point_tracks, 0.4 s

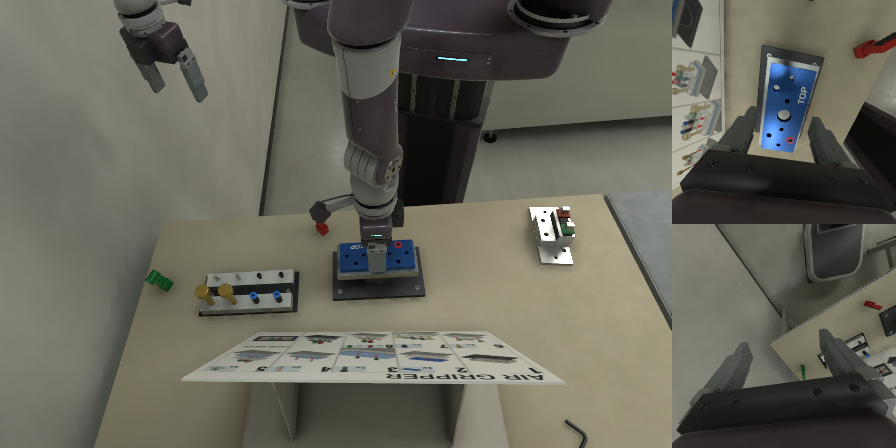R -303 -261 760, 10 57 81, 91 27 -30, 94. L 72 42 720, 10 59 80, 0 -81 59, 72. Base. Camera 719, -10 -58 -81
0: (147.1, 26.5, 0.663)
1: (154.5, 82.6, 0.778)
2: (201.4, 92.5, 0.743)
10: (373.5, 204.7, 0.623)
11: (373.3, 225.5, 0.747)
12: (376.2, 267.9, 0.693)
base: (0.000, 0.000, 0.000)

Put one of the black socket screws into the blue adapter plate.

0: (164.7, 42.0, 0.643)
1: (169.9, 97.6, 0.758)
2: (218.8, 108.1, 0.723)
10: (373.6, 202.1, 0.617)
11: (373.6, 223.4, 0.740)
12: (376.5, 266.1, 0.686)
